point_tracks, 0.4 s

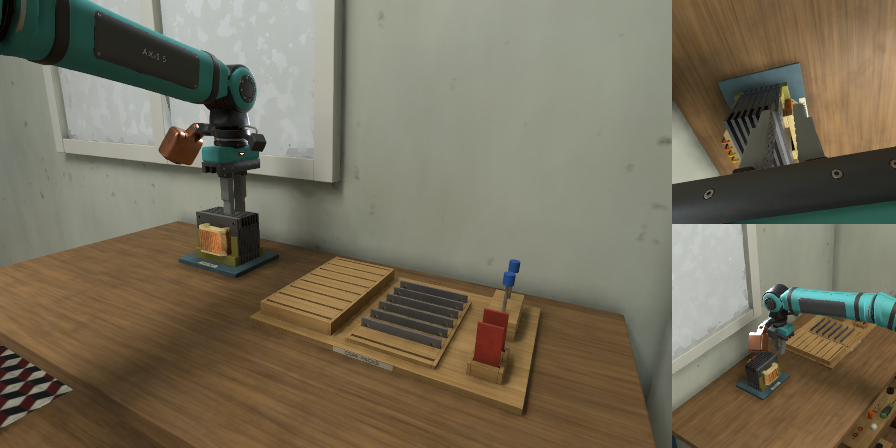R -203 -34 798, -2 96 27, -50 23 -84, 20. Camera 324, 1 -96 -27
0: (230.4, 144.9, 0.765)
1: (240.6, 204.0, 0.814)
2: (226.4, 207.8, 0.781)

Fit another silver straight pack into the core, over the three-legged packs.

0: (264.4, 156.8, 0.702)
1: (273.4, 220.2, 0.750)
2: (259.4, 225.0, 0.717)
